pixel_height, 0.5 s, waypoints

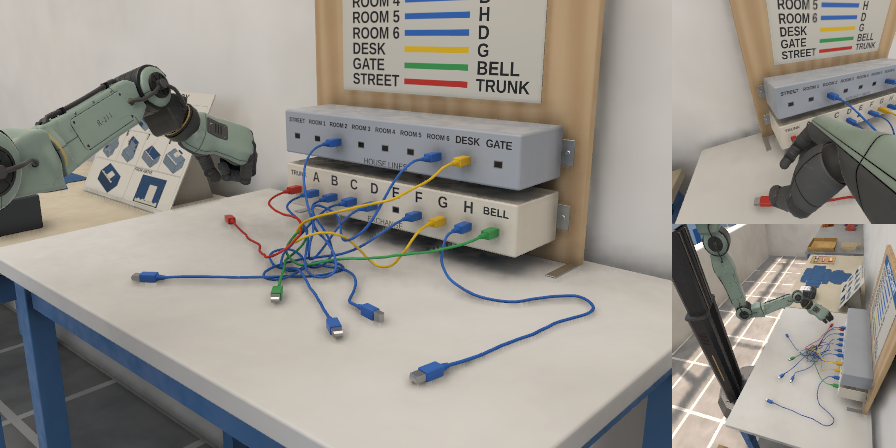R -200 261 1265, -9 77 63, 99 1 13, 16, tips 19 32 148, 20 81 150, 8 53 89, -13 49 80. Base. Camera 366, 0 27 96, 100 2 0

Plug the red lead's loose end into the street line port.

R228202051501498501499t500499500i499500500m500500500r500500500 B500500500
